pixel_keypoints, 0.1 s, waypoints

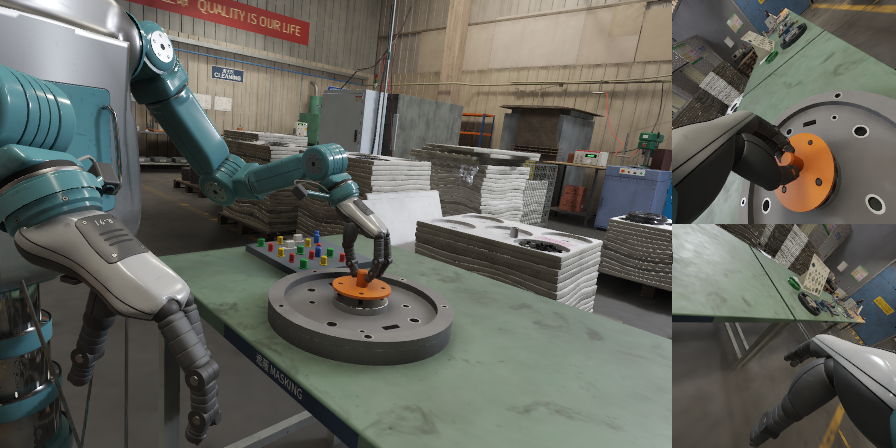R -148 126 323, -9 97 21, 94 15 -31, 96, tips 15 -12 123, 21 106 124, 4 106 125. L 50 90 797, -7 98 20, -88 -16 44, 14, tips 15 -32 124, 24 -62 125, 6 -60 125. Base. Camera 342, 9 -97 -21

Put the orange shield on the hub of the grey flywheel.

R303517499 L531478501521571497531573504t501490497i499506498m500505498 B500500500
